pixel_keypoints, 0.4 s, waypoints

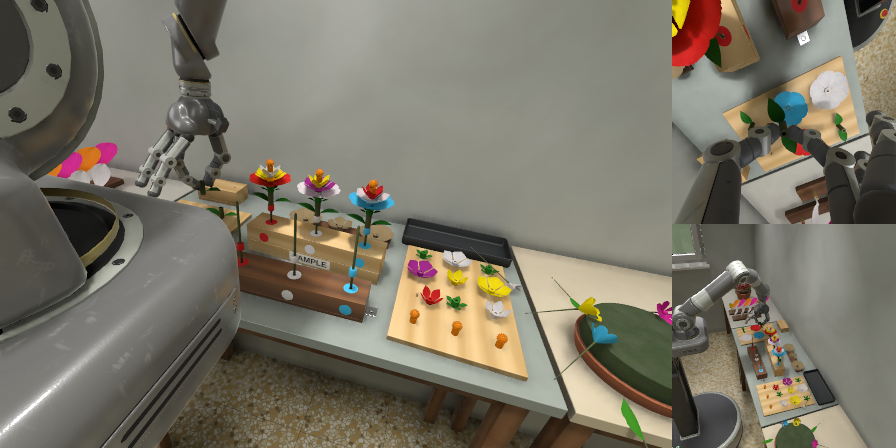R -304 -102 726, -13 88 45, -67 25 -69, 8, tips 0 -17 176, 30 110 167, 0 14 178, -30 111 167. Base. Camera 451, 8 -87 -49

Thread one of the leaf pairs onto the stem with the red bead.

R388315290394416303384417306t500503498i500500500m500495498r500500500 B500500500
